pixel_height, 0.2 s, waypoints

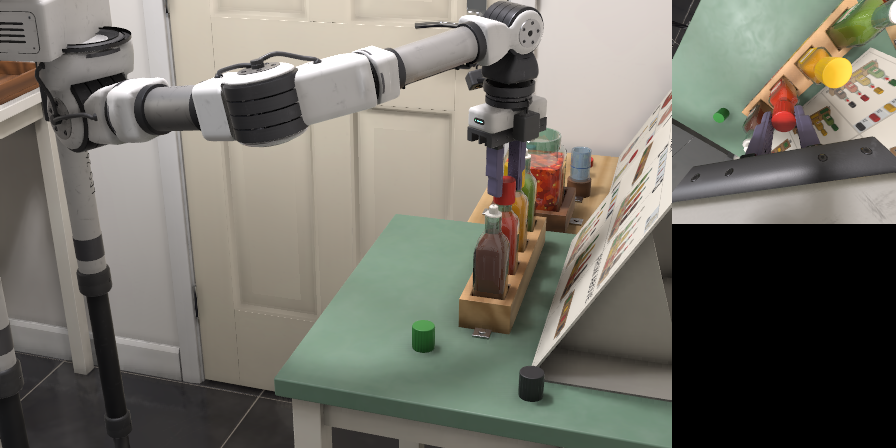R 225 537 1321, 0 100 0, 79 0 62, 30. Base. Camera 712, -1 41 91, 100 3 0

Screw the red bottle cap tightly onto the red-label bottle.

R504185172500558500471
